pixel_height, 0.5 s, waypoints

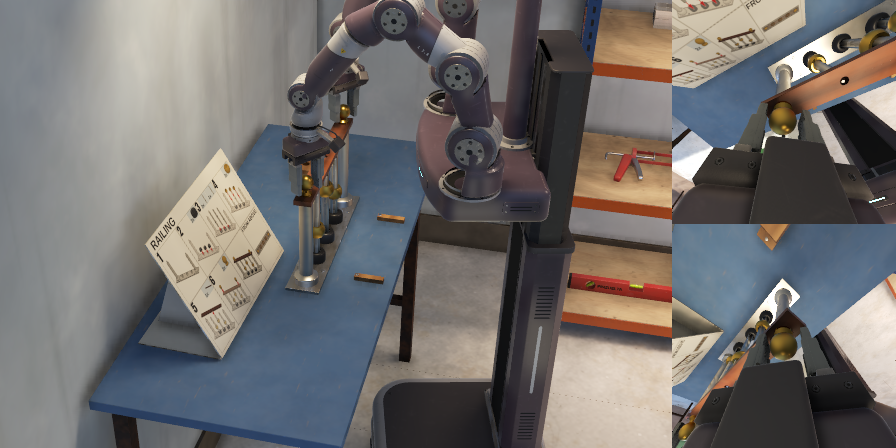R 30 1148 2294, 0 100 0, 77 0 63, 46. L -53 1148 1943, 0 100 0, 78 0 62, 46. Base. Camera 1415, 1 54 84, 100 -1 0

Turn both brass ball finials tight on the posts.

R342112267500379501500 L305184266500379500500 B500500500
